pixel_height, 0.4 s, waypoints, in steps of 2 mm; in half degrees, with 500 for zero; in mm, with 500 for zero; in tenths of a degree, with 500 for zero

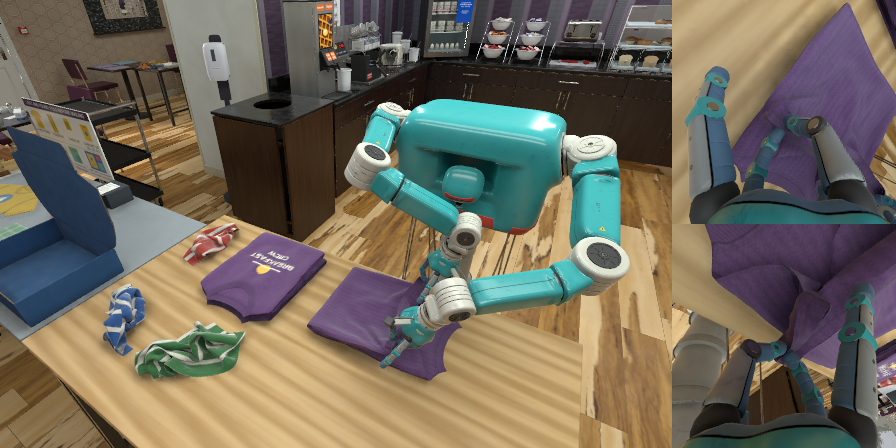R 249 698 748, -27 95 16, -81 -32 49, 0, tips 0 -5 121, 85 0 118, 0 8 120, -76 0 121. L 129 700 555, -43 87 25, -75 -50 44, 2, tips 0 8 123, 76 0 122, 0 -7 122, -85 0 117. Base. Camera 1590, -1 55 84, 100 2 0

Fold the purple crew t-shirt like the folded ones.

R435294426498500496500t500519485i501500500m500473478r500500500 L403353426502500503498t500475482i500500500m500531474r499500500 B501500500
